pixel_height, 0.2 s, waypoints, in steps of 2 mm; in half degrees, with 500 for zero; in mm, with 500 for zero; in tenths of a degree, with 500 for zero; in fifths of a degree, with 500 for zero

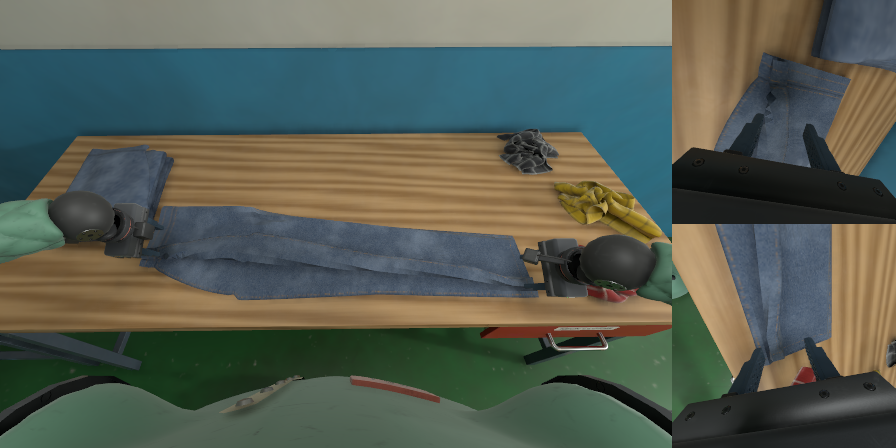R 447 598 292, 0 93 38, -1 -38 93, 56. L -444 592 372, 0 94 35, 0 -35 94, 56. Base. Head 0 54. Camera 1496, 0 81 58, 100 0 0

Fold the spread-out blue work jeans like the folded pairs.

R529270448500500500500 L156238453498500500500 B500500500 E501500
